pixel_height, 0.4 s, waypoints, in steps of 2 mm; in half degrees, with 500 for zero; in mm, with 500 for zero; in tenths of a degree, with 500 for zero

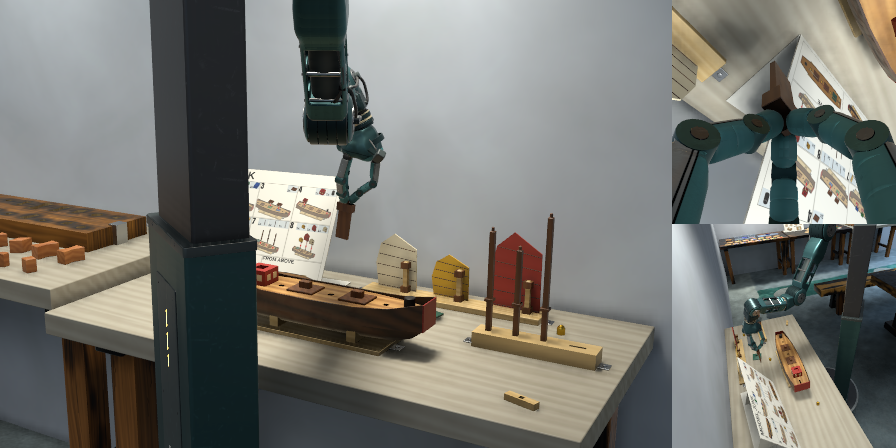R 28 390 1857, -22 97 8, -97 -23 9, 4, tips 0 -10 151, 10 6 152, -9 5 153. Base. Camera 1377, 0 24 97, 100 0 0

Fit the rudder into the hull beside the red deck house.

R302199489501499500496t500508496i492494495m511490493 B500500500
